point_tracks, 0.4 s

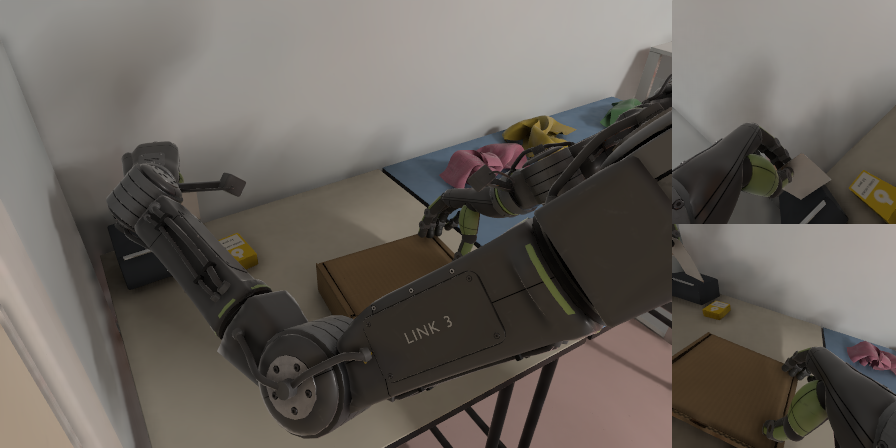R 172 37 851, -33 82 46, -39 -56 73, 75, tips 15 2 124, 21 92 125, 4 92 125, -12 92 121, -27 91 108. L -256 -54 811, -16 37 91, 21 92 -34, 0, tips 15 -41 123, 21 -54 125, 4 -53 125, -12 -51 121, -28 -52 109. Base. Camera 616, -3 -81 -59
0: (472.6, 182.6, 0.796)
1: (455.9, 263.3, 0.817)
2: (424.8, 228.9, 0.886)
3: (0.015, 0.002, 0.124)
4: (0.021, 0.092, 0.125)
5: (0.004, 0.092, 0.125)
6: (-0.012, 0.092, 0.121)
7: (-0.027, 0.091, 0.108)
10: (159.8, 150.4, 0.701)
11: (171.9, 194.5, 0.807)
12: (170.7, 183.0, 0.814)
13: (0.015, -0.041, 0.123)
14: (0.021, -0.054, 0.125)
15: (0.004, -0.053, 0.125)
16: (-0.012, -0.051, 0.121)
17: (-0.028, -0.052, 0.109)
base: (0.000, 0.000, 0.000)

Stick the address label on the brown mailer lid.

0: (471.7, 189.3, 0.803)
1: (455.5, 269.4, 0.823)
2: (424.5, 234.9, 0.893)
6: (-0.013, 0.093, 0.122)
7: (-0.027, 0.094, 0.107)
10: (193.4, 146.1, 0.698)
11: (210.2, 198.5, 0.799)
12: (212.1, 187.6, 0.809)
13: (0.015, -0.044, 0.122)
14: (0.020, -0.052, 0.123)
15: (0.005, -0.053, 0.124)
